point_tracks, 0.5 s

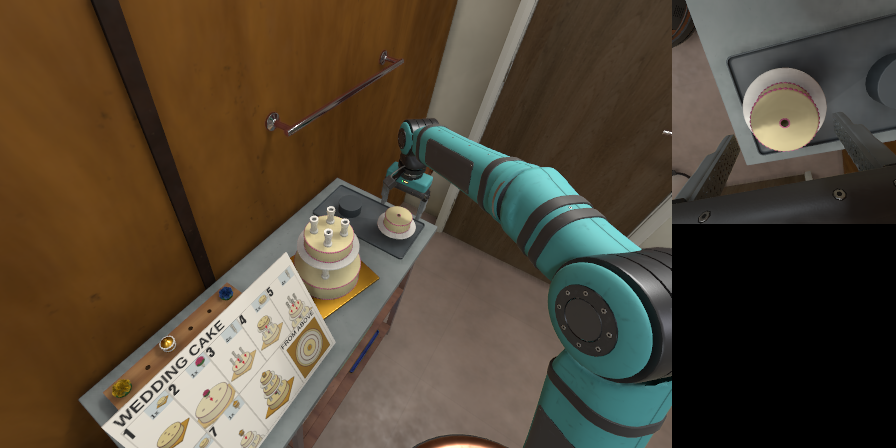R 183 -48 962, -5 69 72, -83 -43 35, 96. Camera 763, 6 -69 -72
0: (409.3, 171.8, 0.876)
1: (419.2, 214.7, 0.942)
2: (382.2, 197.5, 0.983)

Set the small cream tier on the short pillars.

0: (406.1, 182.5, 0.901)
1: (416.0, 223.4, 0.968)
2: (380.1, 206.3, 1.009)
